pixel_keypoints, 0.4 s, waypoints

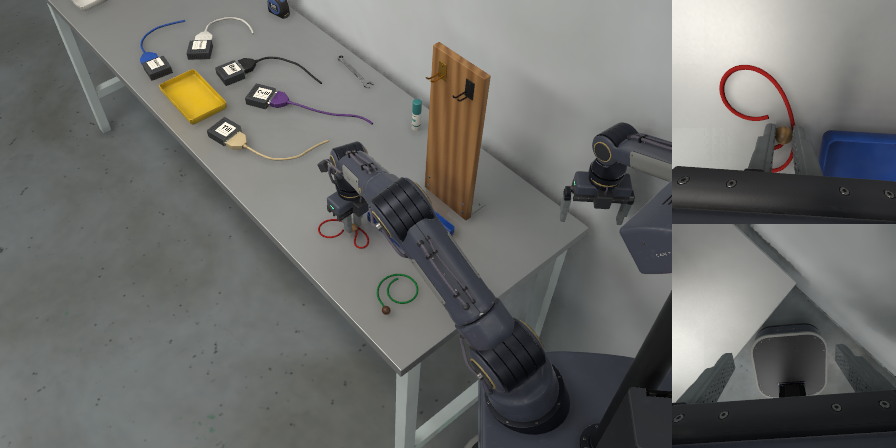R 564 -16 1582, 6 64 77, 99 6 -12, 110. L 41 1 1739, 5 63 77, 78 -51 37, 18. Camera 2167, -5 -63 -77

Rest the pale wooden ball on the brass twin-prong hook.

R765433500722485500783490500 L511433478520477479510486482
